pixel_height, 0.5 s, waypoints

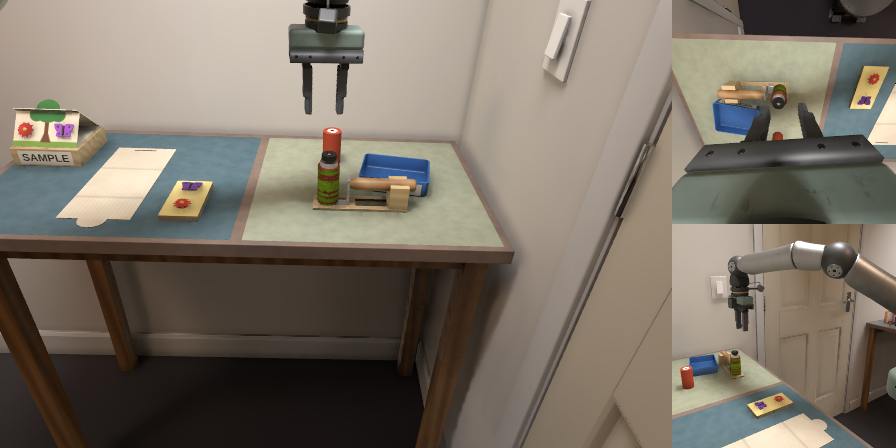R -10 261 749, 0 100 0, -99 0 -12, 40. Base. Camera 466, 2 55 84, 100 -4 0

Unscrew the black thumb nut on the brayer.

R326128155500543499500 B500500500
